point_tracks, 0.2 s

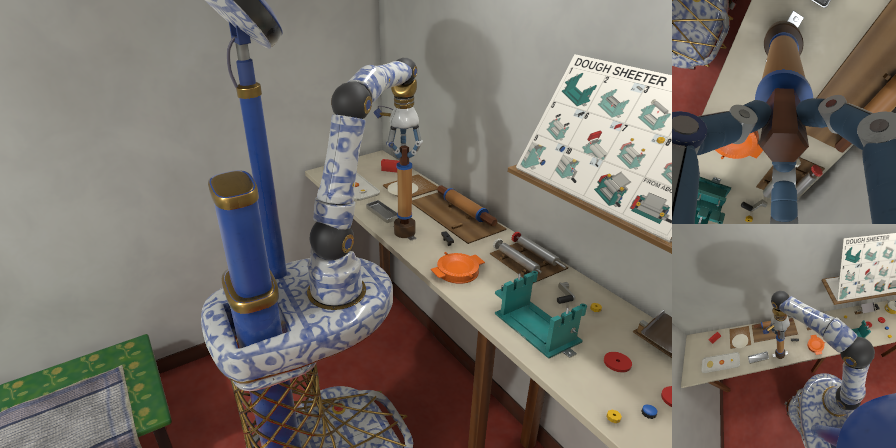R 212 -222 1629, 7 86 51, 89 -29 36, 21, tips 0 -18 146, 17 9 146, -16 9 146. Base. Camera 945, -7 -86 -51
0: (403.2, 114.2, 1.568)
1: (397.8, 153.0, 1.622)
2: (408.9, 149.8, 1.637)
3: (0.000, -0.018, 0.146)
4: (0.017, 0.009, 0.146)
5: (-0.016, 0.009, 0.146)
base: (0.000, 0.000, 0.000)

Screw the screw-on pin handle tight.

0: (403.1, 113.9, 1.568)
1: (399.1, 151.4, 1.630)
2: (407.6, 150.8, 1.629)
3: (0.000, -0.009, 0.142)
4: (0.005, 0.003, 0.140)
5: (-0.007, 0.002, 0.140)
